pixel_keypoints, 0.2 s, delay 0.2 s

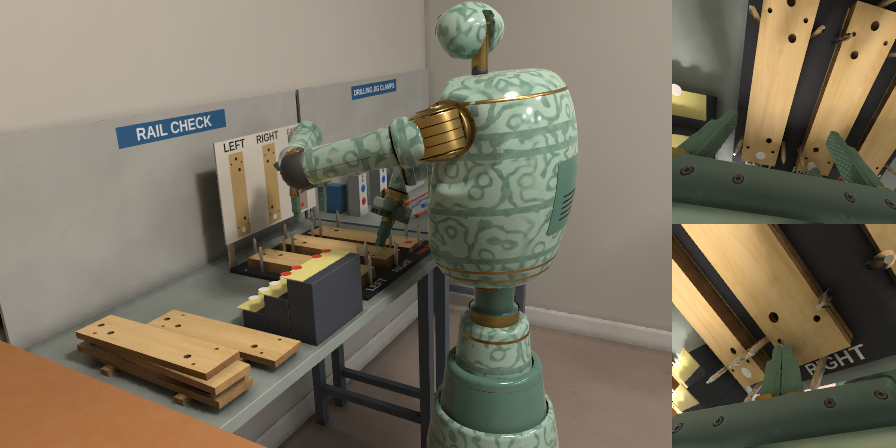R 127 52 1680, -33 94 6, 80 24 55, 0. L -71 -33 1642, 6 95 29, 54 -28 79, 110. Base. Camera 623, -6 -95 -29

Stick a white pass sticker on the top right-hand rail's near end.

R557467500539524498548528502 L471418500487472500460490500
